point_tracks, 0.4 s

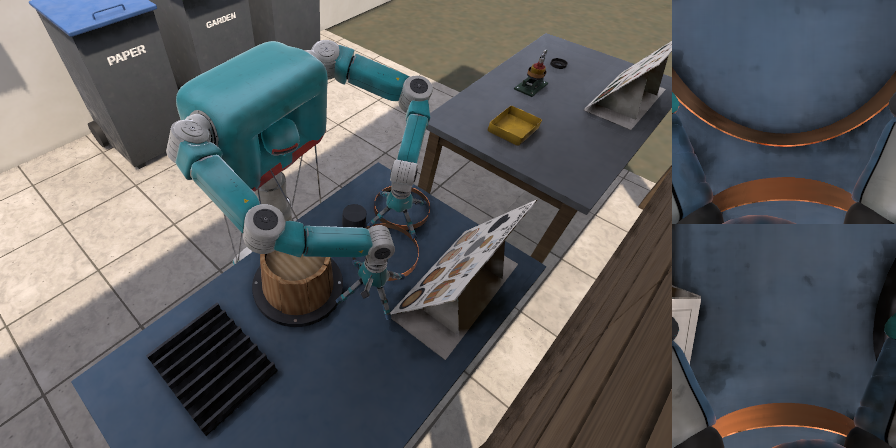R 100 198 1196, -4 70 71, -42 -66 62, 126, tips 0 -99 105, 103 0 102, 0 105 99, -105 0 99. L 204 -21 1385, 2 61 79, 90 -35 25, 126, tips 0 105 99, 104 0 100, 0 -105 99, -105 0 99. Base. Camera 1067, 1 -65 -76
0: (374.1, 265.4, 1.111)
1: (382.0, 311.5, 1.151)
2: (357.9, 273.0, 1.242)
3: (0.000, -0.099, 0.105)
4: (0.103, 0.000, 0.102)
5: (0.000, 0.105, 0.099)
6: (-0.105, 0.000, 0.099)
10: (399.7, 192.9, 1.290)
11: (414.5, 209.2, 1.403)
12: (376.8, 224.4, 1.367)
13: (0.000, 0.105, 0.099)
14: (0.104, 0.000, 0.100)
15: (0.000, -0.105, 0.099)
16: (-0.105, 0.000, 0.099)
base: (0.000, 0.000, 0.000)

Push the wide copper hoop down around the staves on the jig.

0: (376.9, 249.9, 1.068)
1: (385.4, 298.0, 1.109)
2: (359.8, 259.2, 1.199)
3: (0.000, -0.105, 0.099)
4: (0.105, 0.000, 0.098)
5: (0.000, 0.112, 0.086)
6: (-0.113, 0.000, 0.085)
10: (401.6, 179.0, 1.239)
11: (416.9, 197.4, 1.352)
12: (377.8, 212.8, 1.315)
14: (0.105, 0.000, 0.099)
15: (0.000, -0.112, 0.087)
16: (-0.113, 0.000, 0.085)
